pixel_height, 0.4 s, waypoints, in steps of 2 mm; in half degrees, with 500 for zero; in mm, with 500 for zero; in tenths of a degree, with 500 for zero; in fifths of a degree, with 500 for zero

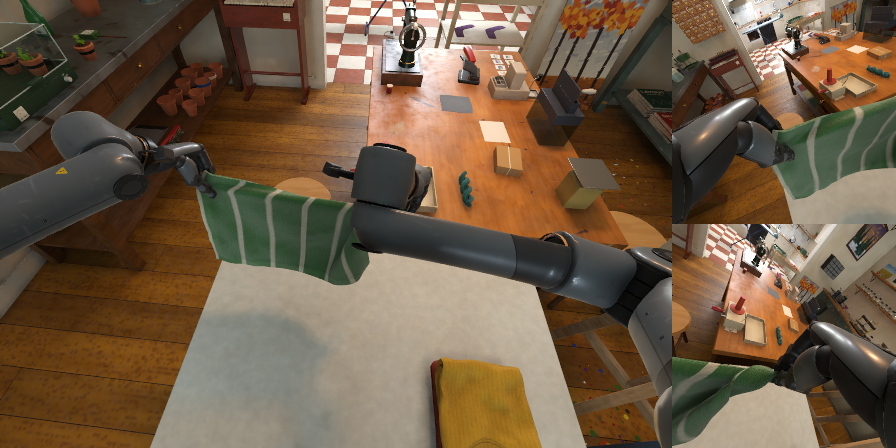R 121 455 406, 7 99 9, 57 -11 82, 0, tips 14 36 124, 24 50 125, 6 54 125, -13 48 121. L -251 451 448, 31 95 -3, -11 0 -99, 0, tips 16 -36 125, 24 -52 125, 6 -54 127, -13 -47 121. Base. Head 0 52. Camera 1568, 0 79 62, 100 0 0

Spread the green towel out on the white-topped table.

R391201538496512503500t505520493i499489496m500493497r500501500 L221185540501501501500t502478492i499511496m500509496r500500500 B500500500 E501500
